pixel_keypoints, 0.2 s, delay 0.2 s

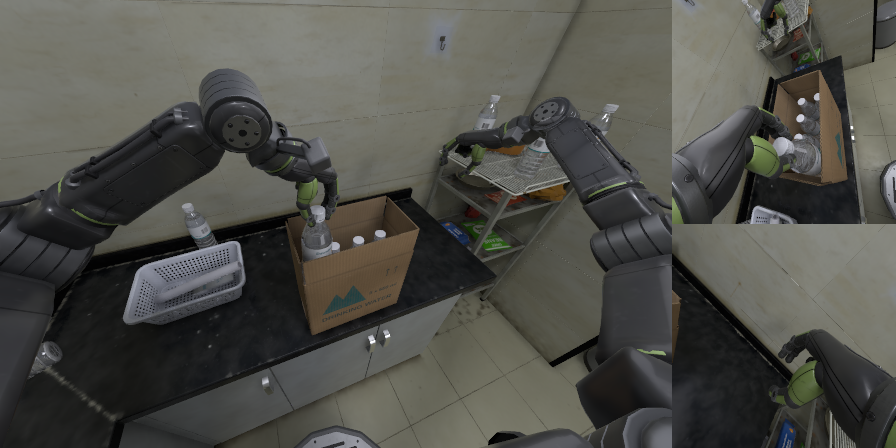R 339 -164 646, -16 60 78, -58 -70 42, 46, tips 15 16 124, 23 78 126, 7 78 125, -10 40 66, -21 39 59. L -34 -15 423, -2 77 64, -63 49 -60, 19, tips 15 -29 124, 24 -62 125, 6 -65 126, -10 -43 56, -22 -42 51. Base. Head -12 41. Camera 1443, 0 -76 -65

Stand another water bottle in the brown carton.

R643356501t500500500i500500500m500500500r500500500l500500500 L487458640482535625489525600t501477492i498508497m500516492r500500500l500500500 B500500500
